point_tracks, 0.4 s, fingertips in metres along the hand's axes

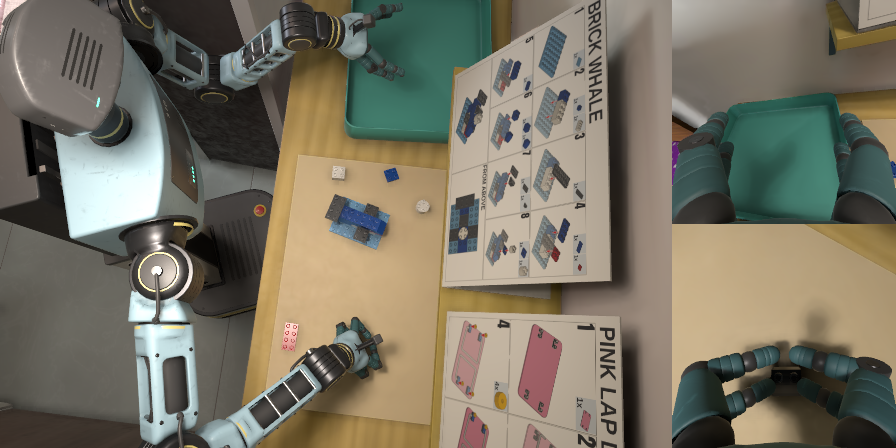R 71 275 1083, 43 0 90, 45 87 -21, 7, tips 19 -11 109, 19 12 109, -19 20 110, -19 -16 110. L 120 -384 982, 87 -6 49, 4 100 6, 112, tips 19 66 131, 19 -66 131, -19 -66 131, -19 66 131. Base. Camera 1147, -1 -23 -97
0: (344.0, 354.0, 0.975)
1: (362.6, 335.3, 1.086)
2: (367.9, 345.9, 1.080)
3 thumb: (0.019, -0.011, 0.109)
4 index: (0.019, 0.012, 0.109)
5 middle: (-0.019, 0.020, 0.110)
6 ring: (-0.019, -0.016, 0.110)
10: (343.0, 33.7, 0.923)
11: (392.8, 73.1, 0.986)
12: (390.9, 9.7, 0.978)
13 thumb: (0.019, 0.066, 0.131)
14 index: (0.019, -0.066, 0.131)
15 middle: (-0.019, -0.066, 0.131)
16 ring: (-0.019, 0.066, 0.131)
base: (0.000, 0.000, 0.000)

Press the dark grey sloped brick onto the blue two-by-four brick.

0: (344.1, 354.8, 0.973)
1: (363.5, 337.3, 1.083)
2: (367.4, 345.2, 1.079)
3 thumb: (0.019, -0.004, 0.109)
4 index: (0.019, 0.004, 0.109)
5 middle: (-0.019, 0.019, 0.110)
6 ring: (-0.019, -0.015, 0.109)
10: (343.3, 34.1, 0.923)
11: (393.1, 73.4, 0.986)
12: (391.2, 10.0, 0.978)
